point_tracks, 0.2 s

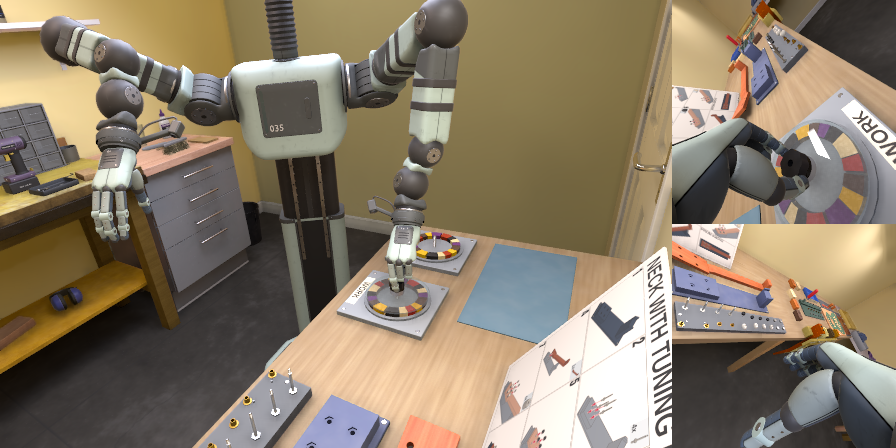R -331 -6 666, 9 90 43, 1 43 -90, 81, tips 13 -10 103, 18 89 104, 3 90 105, -11 90 102. L 126 118 821, 9 90 43, 31 -44 84, 15, tips 13 -20 104, 12 -58 105, 5 -38 52, -9 -36 47. Base. Camera 526, -9 -90 -43
0: (109.2, 148.1, 0.615)
1: (146.1, 207.4, 0.712)
2: (119.0, 233.5, 0.621)
3: (0.013, -0.010, 0.103)
4: (0.018, 0.089, 0.104)
5: (0.003, 0.090, 0.105)
6: (-0.011, 0.090, 0.102)
10: (395.6, 228.3, 0.769)
11: (398.7, 276.4, 0.836)
12: (395.5, 286.2, 0.807)
13: (0.013, -0.020, 0.104)
14: (0.012, -0.058, 0.105)
15: (0.005, -0.038, 0.052)
16: (-0.009, -0.036, 0.047)
base: (0.000, 0.000, 0.000)

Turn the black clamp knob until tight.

0: (109.2, 148.2, 0.615)
1: (146.0, 207.4, 0.712)
2: (118.9, 233.6, 0.621)
10: (395.3, 228.1, 0.770)
11: (398.9, 278.8, 0.828)
12: (394.0, 283.8, 0.814)
13: (0.013, -0.033, 0.101)
14: (0.014, -0.044, 0.102)
16: (-0.009, -0.036, 0.046)
